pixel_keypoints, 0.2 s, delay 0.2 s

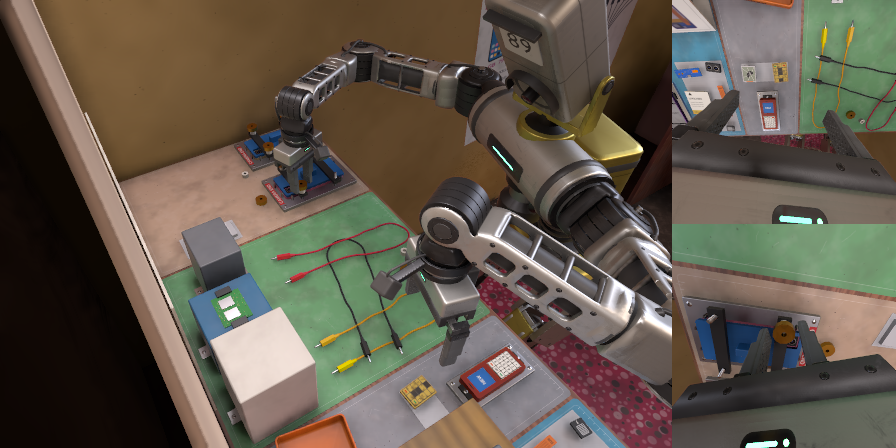R -80 -96 1124, 1 70 71, -60 57 -56, 36. L 130 134 677, 1 70 71, -28 -68 68, 110. Base. Camera 794, -1 -70 -71

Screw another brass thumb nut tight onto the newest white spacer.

R461373500462425503468448497 L605559500 B500500500
